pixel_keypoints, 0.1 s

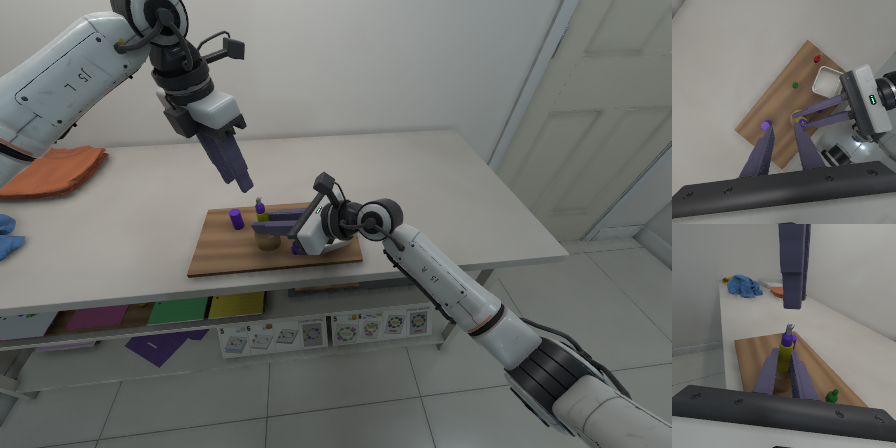R -151 -3 566, -86 2 51, 38 -65 66, 21. L -186 -83 513, 9 61 79, 81 41 -41, 37. Camera 471, 0 -71 -70

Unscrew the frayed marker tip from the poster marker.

R473494501424502513429492489 L392346490423447477402431478
